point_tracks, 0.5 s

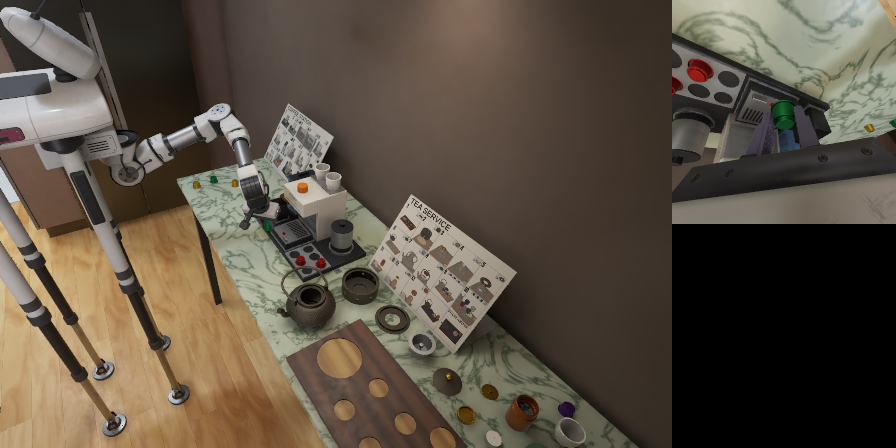R -237 -2 1311, 4 47 88, -97 -19 15, 29. Base. Camera 964, 4 -78 -62
0: (259.0, 204.9, 1.205)
1: (273.4, 223.8, 1.307)
2: (260.0, 221.1, 1.315)
base: (0.000, 0.000, 0.000)

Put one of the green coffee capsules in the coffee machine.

0: (289.6, 220.1, 1.210)
1: (300.8, 237.5, 1.313)
2: (288.8, 235.3, 1.319)
